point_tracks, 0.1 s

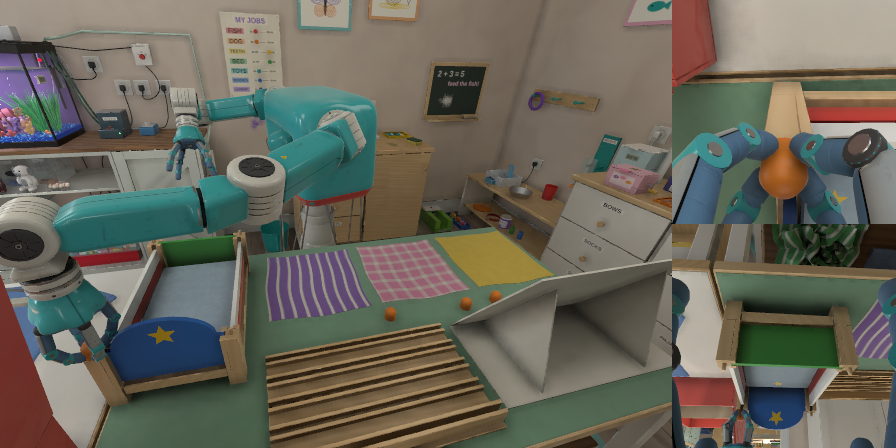R -418 -156 895, 15 99 -5, 86 -15 -49, 126, tips 0 -73 123, 72 0 123, 0 72 123, -72 0 123. L -382 194 476, -4 87 49, -84 -29 45, 17, tips 0 14 121, 14 0 122, 0 -16 121, -16 0 122. Base. Camera 546, 3 -87 -50
0: (187.3, 129.9, 0.900)
1: (177.3, 175.4, 0.930)
2: (208.9, 163.6, 0.859)
3: (0.000, -0.073, 0.123)
4: (0.072, 0.000, 0.123)
5: (0.000, 0.072, 0.123)
6: (-0.072, 0.000, 0.123)
10: (58.4, 288.9, 0.417)
11: (84.3, 342.1, 0.484)
12: (95.6, 353.4, 0.467)
13: (0.000, 0.014, 0.121)
14: (0.014, 0.000, 0.122)
15: (0.000, -0.016, 0.121)
16: (-0.016, 0.000, 0.122)
base: (0.000, 0.000, 0.000)

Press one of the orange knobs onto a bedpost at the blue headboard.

0: (187.1, 130.0, 0.899)
1: (177.1, 175.6, 0.929)
2: (208.7, 163.8, 0.858)
10: (62.0, 296.7, 0.423)
11: (90.0, 350.2, 0.487)
12: (96.8, 357.0, 0.477)
13: (0.000, -0.019, 0.093)
14: (-0.030, 0.000, 0.072)
15: (0.000, 0.027, 0.077)
16: (0.028, 0.000, 0.077)
